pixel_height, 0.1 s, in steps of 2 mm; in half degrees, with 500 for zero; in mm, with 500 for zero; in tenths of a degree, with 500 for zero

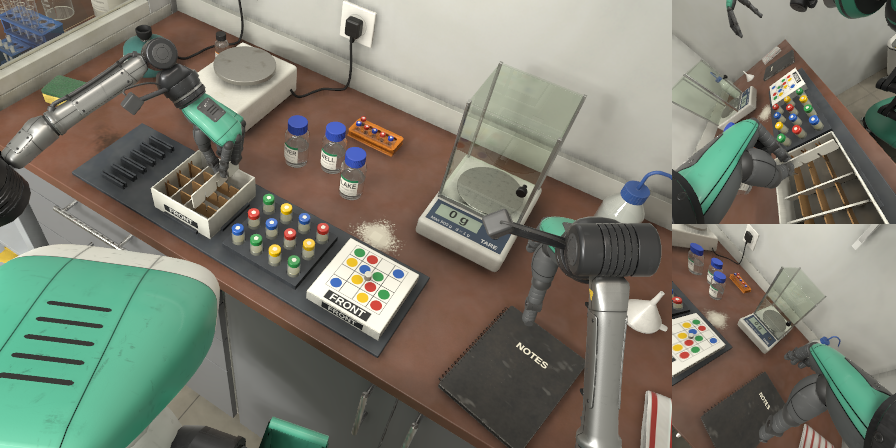R 307 586 429, 1 100 0, 30 0 95, 96, tips 15 -12 123, 21 106 124, 4 106 125, -13 107 122, -28 104 102. L -146 727 741, 4 100 -4, -91 6 42, 0, tips 15 -39 125, 17 -51 125, 7 -44 64, -10 -42 57, -22 -41 52. Base. Camera 1724, 6 76 65, 100 -8 0

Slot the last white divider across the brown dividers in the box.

R533278569 L222170498501500502500t501491497i500502499m500500500r500501500l500500500 B500500500
